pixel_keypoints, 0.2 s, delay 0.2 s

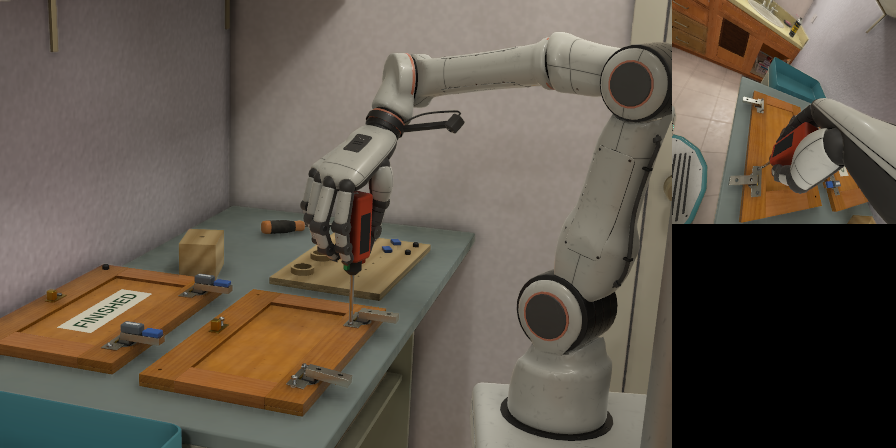R 30 38 1525, -4 97 26, -70 16 -70, 36, tips 17 38 176, 30 93 179, 7 97 178, -17 87 173, -40 90 155. Camera 1391, 3 -96 -26

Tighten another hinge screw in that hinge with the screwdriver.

R521432502527540498510546505t507536488i499478493m499486496r500500500
